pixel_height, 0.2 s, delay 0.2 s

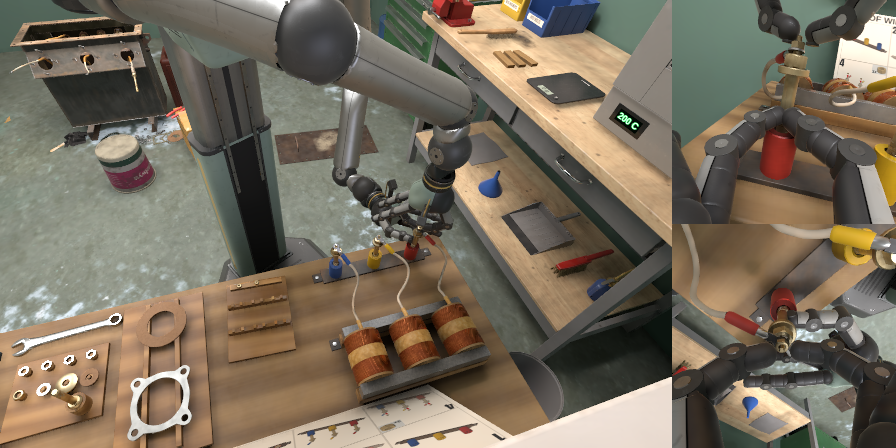R 210 639 526, -3 100 3, -94 -3 34, 9, tips 0 -15 129, 23 103 129, 0 12 131, -23 103 129. L 204 699 545, 43 -19 -88, -90 -10 -42, 0, tips 0 7 144, 23 -93 137, 0 -6 148, -23 -93 137. Base. Camera 762, 2 77 64, 100 -3 0

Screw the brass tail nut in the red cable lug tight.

R419227121500503499491t500501499i500499500m500493500r500500500 L411238065500500500501t500496499i500501500m500513495r500501500 B500500500
